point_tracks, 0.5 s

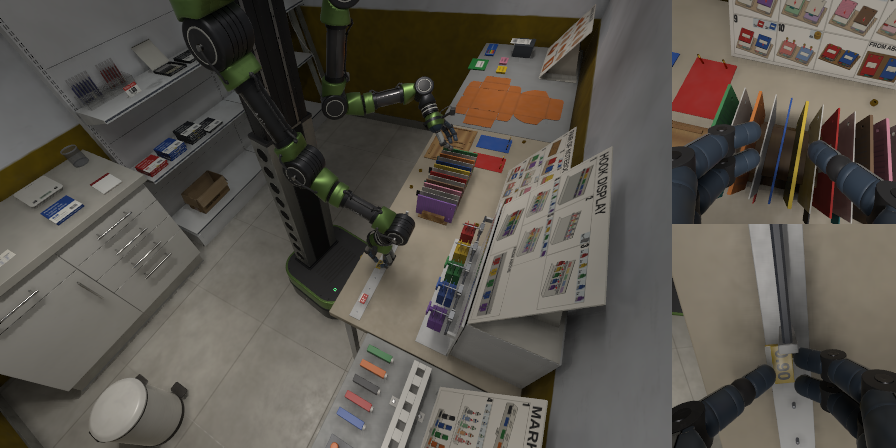R 161 136 1108, 13 63 76, 86 31 -41, 13, tips 0 -15 143, 12 16 145, -12 15 145. L 460 -323 1210, 68 62 39, -37 75 -55, 36, tips 0 27 145, 12 -26 147, -12 -26 147. Base. Camera 996, -12 -63 -77
0: (378.2, 240.9, 1.016)
1: (374.8, 258.6, 1.114)
2: (383.1, 261.9, 1.101)
3: (0.000, -0.015, 0.143)
4: (0.012, 0.016, 0.145)
5: (-0.012, 0.015, 0.145)
10: (433.4, 119.5, 1.164)
11: (449.1, 146.3, 1.195)
12: (451.3, 137.9, 1.225)
13: (0.000, 0.027, 0.145)
14: (0.012, -0.026, 0.147)
15: (-0.012, -0.026, 0.147)
base: (0.000, 0.000, 0.000)

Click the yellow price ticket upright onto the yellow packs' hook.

0: (378.4, 241.9, 1.021)
1: (373.6, 258.8, 1.121)
2: (383.8, 263.0, 1.105)
3: (0.000, -0.019, 0.146)
4: (0.012, 0.018, 0.146)
5: (-0.012, 0.018, 0.146)
10: (433.3, 119.4, 1.164)
11: (448.9, 146.2, 1.195)
12: (451.2, 137.8, 1.226)
